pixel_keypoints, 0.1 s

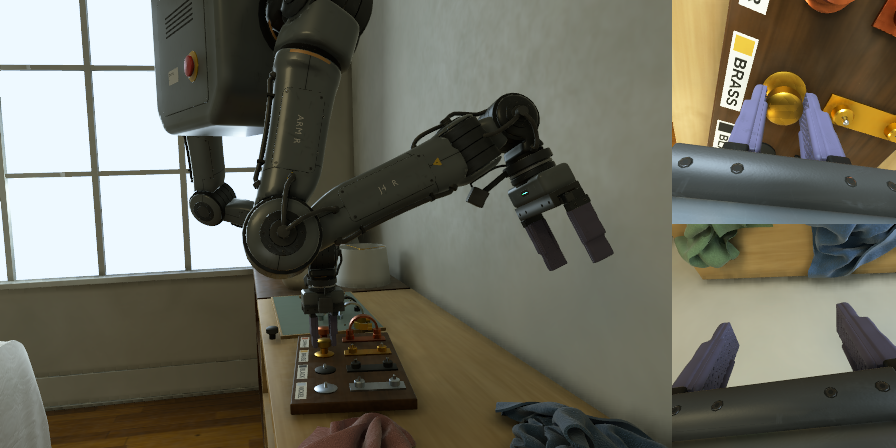R 332 44 722, 42 90 -11, -14 19 97, 94. L -29 276 1230, 3 99 10, 98 -5 20, 33. Base. Camera 448, -3 -100 -9

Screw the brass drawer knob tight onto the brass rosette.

R697431499763537499714553499 L485598499491672493483672504 B500500500
